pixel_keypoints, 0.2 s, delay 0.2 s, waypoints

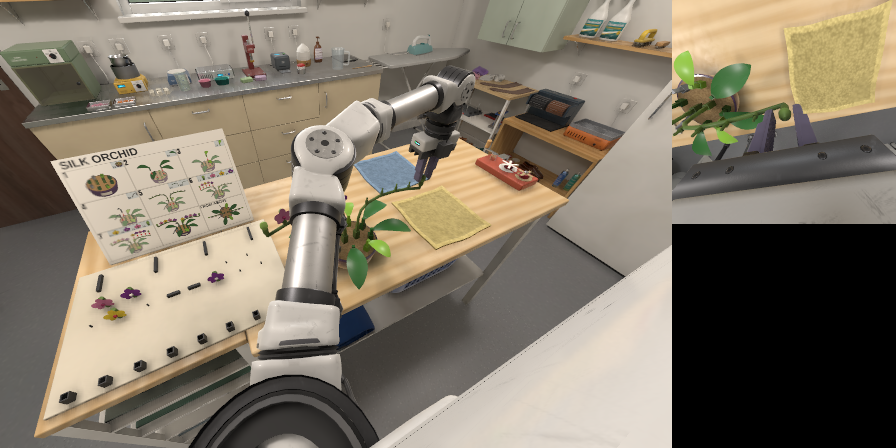R 240 -135 682, -3 69 73, 89 -31 32, 26. Base. Camera 605, 0 -70 -72

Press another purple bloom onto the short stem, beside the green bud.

R566345401549417412563411415 B500499500
